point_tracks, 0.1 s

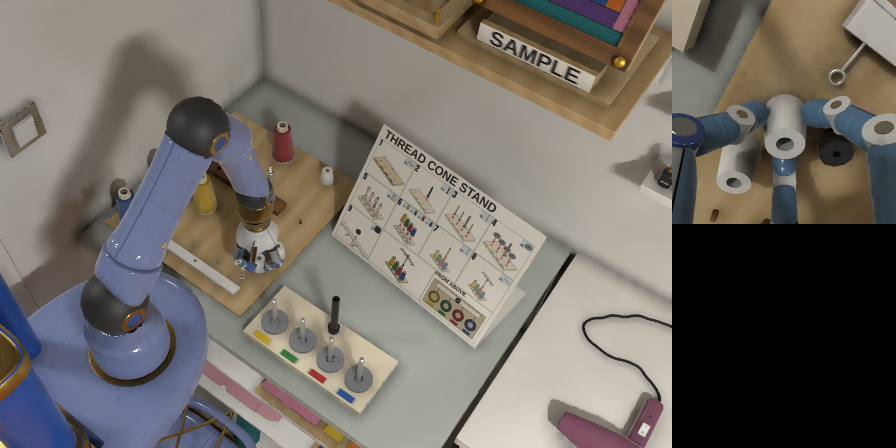R -169 83 1678, -4 59 81, -83 -47 30, 26, tips 0 -21 147, 19 11 146, -18 11 146. Base. Camera 1439, 4 -59 -80
0: (256.1, 228.9, 1.581)
1: (267.0, 265.4, 1.671)
2: (250.4, 255.2, 1.685)
3: (0.000, -0.021, 0.147)
4: (0.019, 0.011, 0.146)
5: (-0.018, 0.011, 0.146)
base: (0.000, 0.000, 0.000)

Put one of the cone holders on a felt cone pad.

0: (256.1, 228.7, 1.580)
1: (264.1, 263.4, 1.673)
2: (253.2, 256.7, 1.682)
3: (0.000, -0.009, 0.142)
4: (0.005, 0.003, 0.139)
5: (-0.005, 0.003, 0.139)
